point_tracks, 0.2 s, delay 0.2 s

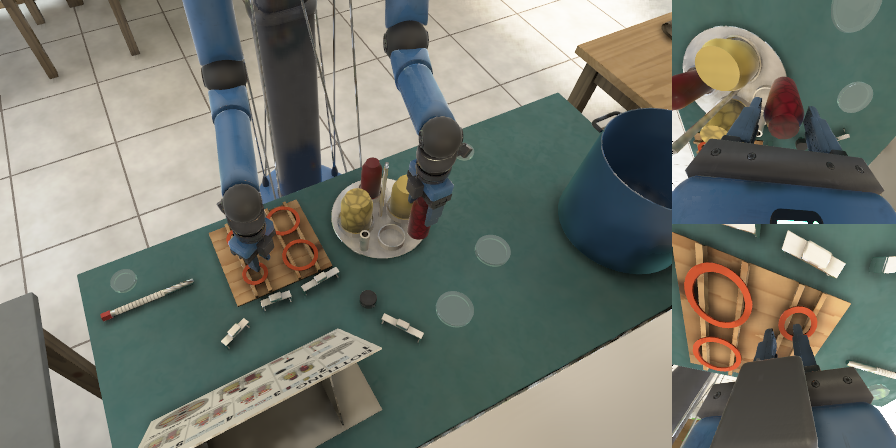R -177 83 1101, 1 55 84, -56 70 -45, 26. L 192 -34 1053, 1 55 83, 44 75 -50, 60. Base. Camera 1013, 0 -55 -83
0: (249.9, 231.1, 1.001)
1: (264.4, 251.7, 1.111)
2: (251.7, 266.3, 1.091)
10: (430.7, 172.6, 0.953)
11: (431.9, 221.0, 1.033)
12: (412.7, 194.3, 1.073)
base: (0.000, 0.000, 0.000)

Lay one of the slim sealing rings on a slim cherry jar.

0: (249.8, 230.9, 1.001)
1: (264.3, 251.4, 1.111)
2: (251.7, 266.0, 1.091)
10: (401.9, 174.7, 0.972)
11: (403.9, 220.5, 1.054)
12: (388.2, 197.4, 1.090)
